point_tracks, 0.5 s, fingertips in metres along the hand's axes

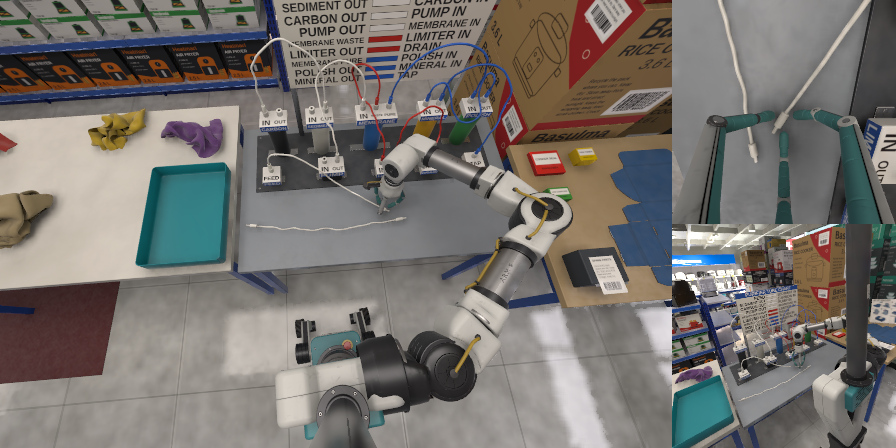R 179 -67 1056, 0 36 93, 43 -84 32, 32, tips 0 -23 200, 20 11 200, -19 11 199. Base. Camera 1739, 0 -36 -93
0: (388.0, 190.4, 0.944)
1: (379.8, 211.0, 1.048)
2: (385.0, 199.6, 1.065)
3 thumb: (0.000, -0.023, 0.200)
4 index: (0.020, 0.011, 0.200)
5 middle: (-0.019, 0.011, 0.199)
base: (0.000, 0.000, 0.000)

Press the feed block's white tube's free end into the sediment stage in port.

0: (387.7, 191.0, 0.948)
1: (380.0, 210.5, 1.053)
2: (384.3, 201.0, 1.067)
3 thumb: (0.000, -0.016, 0.200)
4 index: (0.015, 0.009, 0.200)
5 middle: (-0.015, 0.009, 0.199)
